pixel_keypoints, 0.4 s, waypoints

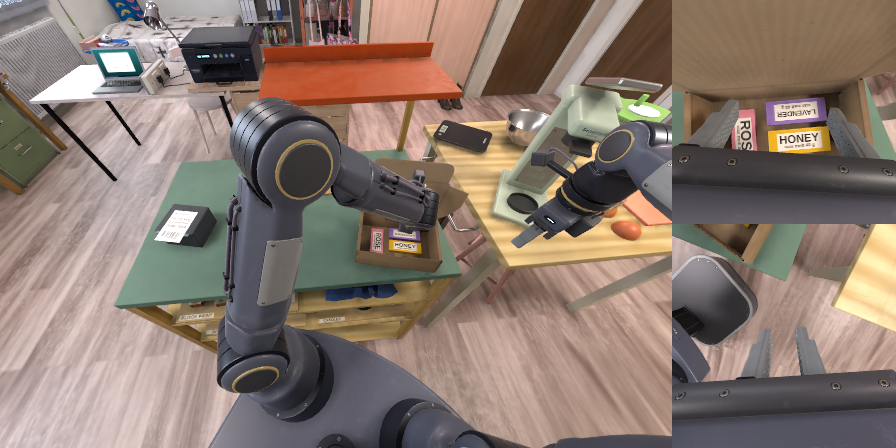R 390 29 500, -5 55 83, 85 -41 32, 25. L 196 -16 694, 14 6 99, 95 26 -15, 93. Base. Camera 649, 0 -62 -79

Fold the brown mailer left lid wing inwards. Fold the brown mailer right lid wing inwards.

R708425584661492561668475571 L557462439564487448547473443 B500500500
